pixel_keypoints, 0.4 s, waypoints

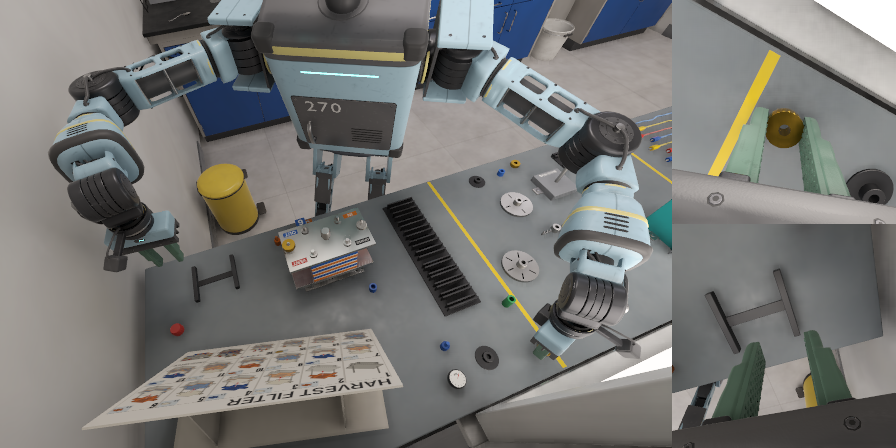R -361 73 658, 4 57 82, -96 23 -12, 33. L 442 262 646, 14 68 72, -82 49 -31, 26. Base. Camera 726, -4 -57 -82

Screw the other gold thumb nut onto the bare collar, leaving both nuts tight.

R301502500 L672562463654617475659607464 B500500500
